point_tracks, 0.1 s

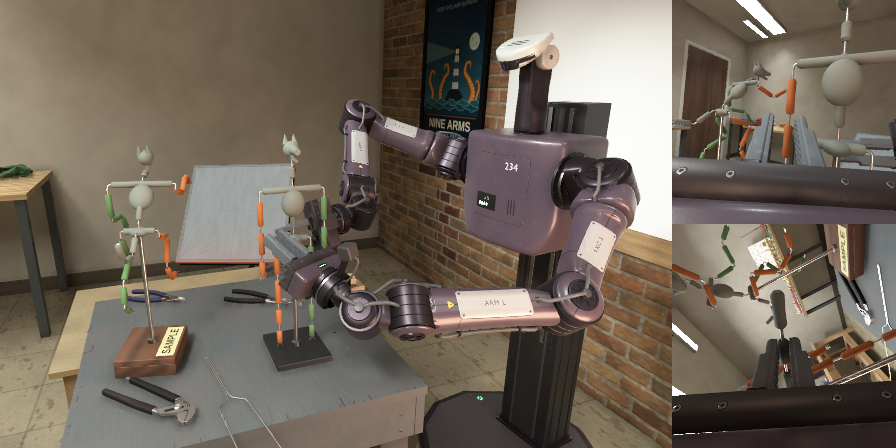R -111 24 988, -82 24 -53, 27 96 2, 11. L -106 28 841, -71 -56 42, 62 -22 75, 21. Base. Camera 1281, 0 -96 -28
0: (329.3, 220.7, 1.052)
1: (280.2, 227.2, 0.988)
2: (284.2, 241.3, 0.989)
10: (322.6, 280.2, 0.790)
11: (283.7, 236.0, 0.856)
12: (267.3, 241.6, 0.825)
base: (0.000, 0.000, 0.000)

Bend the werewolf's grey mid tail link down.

0: (330.0, 230.3, 1.053)
1: (281.6, 237.4, 0.988)
2: (284.7, 246.3, 0.985)
10: (322.6, 280.4, 0.789)
11: (283.7, 236.2, 0.855)
12: (267.3, 241.8, 0.825)
